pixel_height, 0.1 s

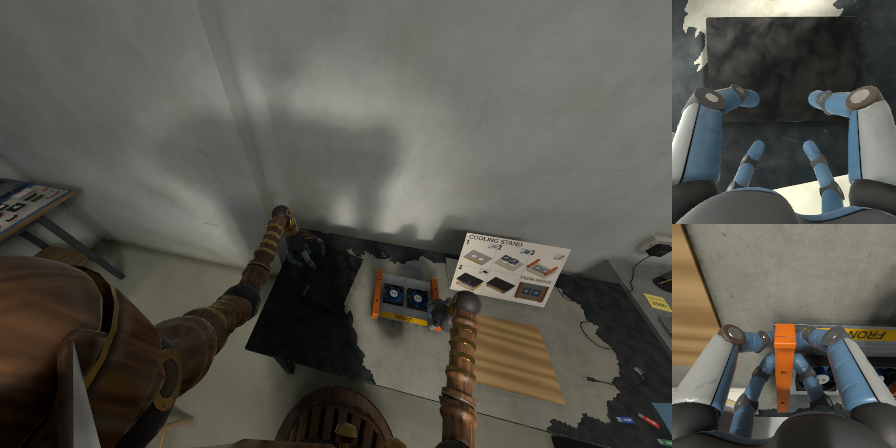R 439 1000 354, 3 99 15, -55 -11 83, 33, tips 0 -26 178, 27 3 177, 2 26 177, -25 -2 177. L -126 938 634, 38 91 -18, 28 -30 -91, 100, tips 0 60 179, 59 0 179, 0 -59 179, -59 0 179. Base. Camera 1051, 0 74 68, 100 0 0

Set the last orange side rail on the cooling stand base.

R436320047500500500485t502513493i481486489m486482490r515513492 L310257113500500500501t500500500i500500500m500500500r500500500 B500500500
